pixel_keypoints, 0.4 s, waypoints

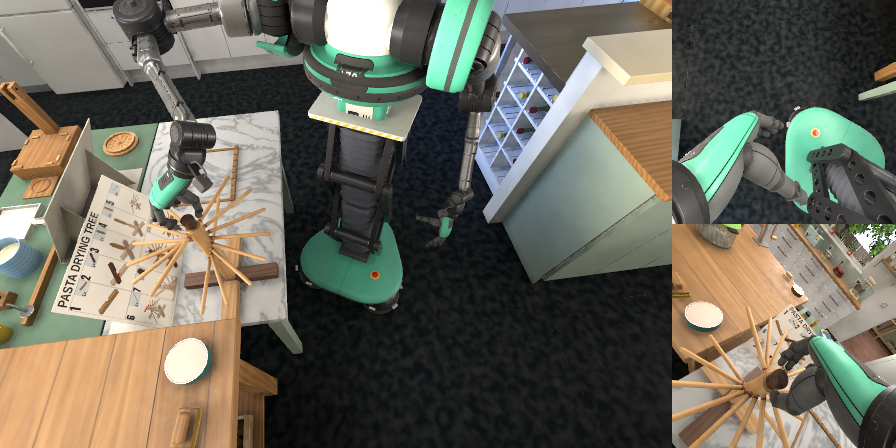R -353 -13 725, 3 53 85, -88 41 -23, 40, tips 15 19 124, 23 74 125, 6 75 125, -10 41 63, -21 39 57. L 349 29 1222, -59 12 80, -40 -90 -16, 96, tips 15 12 123, 21 -106 124, 4 -106 125, -13 -107 122, -28 -104 102. Base. Camera 1718, -3 -53 -85

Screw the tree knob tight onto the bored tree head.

R324441502358473516343507487t500500500i500500500m500499500r500500503l501500502 L613504500t500500500i500500500m500500500 B500500500
